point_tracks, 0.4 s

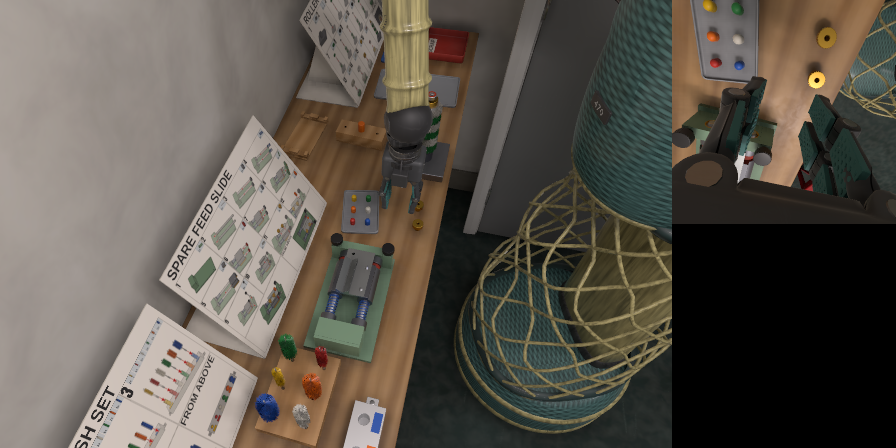R 141 -57 1121, 4 58 81, 97 19 -18, 46. Base. Camera 1021, -5 -58 -82
0: (402.9, 159.6, 1.024)
1: (384.4, 194.2, 1.127)
2: (413.9, 199.6, 1.115)
base: (0.000, 0.000, 0.000)

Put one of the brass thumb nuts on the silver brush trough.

0: (420.9, 154.5, 1.087)
1: (402.2, 187.5, 1.192)
2: (430.4, 192.3, 1.179)
base: (0.000, 0.000, -0.001)
